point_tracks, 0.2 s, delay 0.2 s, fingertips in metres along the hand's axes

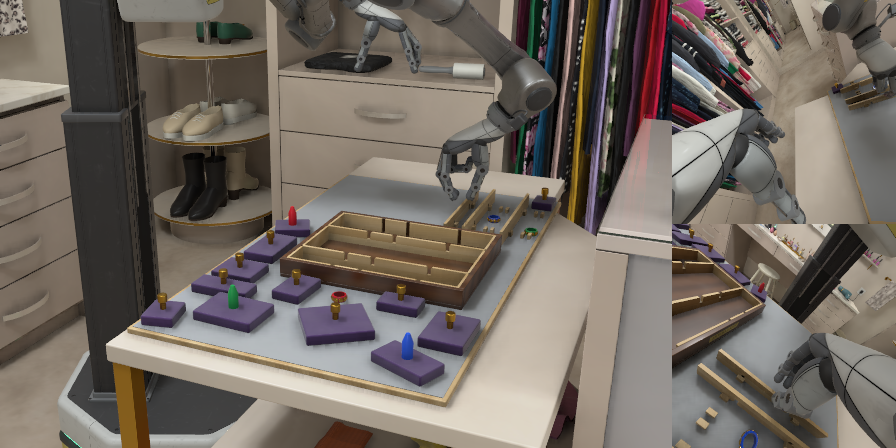R 240 -61 1579, 0 94 35, -95 -11 30, 13, tips 16 36 134, 26 65 136, 7 66 135, -11 43 71. L 110 -344 1817, 0 94 35, -100 0 0, 104, tips 9 10 133, 25 -112 135, 6 -113 135, -11 -113 131. Base. Camera 563, 0 -94 -35
0: (464.8, 129.6, 1.537)
1: (470.1, 192.0, 1.574)
2: (452.7, 190.3, 1.585)
3 thumb: (0.016, 0.036, 0.134)
4 index: (0.026, 0.065, 0.136)
5 middle: (0.007, 0.066, 0.135)
6 ring: (-0.011, 0.043, 0.071)
10: (386.4, 9.3, 1.775)
11: (356.9, 65.6, 1.817)
12: (413.4, 65.6, 1.817)
13 thumb: (0.009, 0.010, 0.133)
14 index: (0.025, -0.112, 0.135)
15 middle: (0.006, -0.113, 0.135)
16 ring: (-0.011, -0.113, 0.131)
base: (0.000, 0.000, 0.000)

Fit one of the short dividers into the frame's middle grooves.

0: (464.5, 140.7, 1.545)
1: (469.9, 202.7, 1.582)
2: (452.5, 200.9, 1.592)
5 middle: (0.007, 0.066, 0.136)
6 ring: (-0.011, 0.043, 0.072)
10: (386.5, 9.4, 1.775)
11: (357.0, 65.7, 1.817)
12: (413.6, 65.7, 1.817)
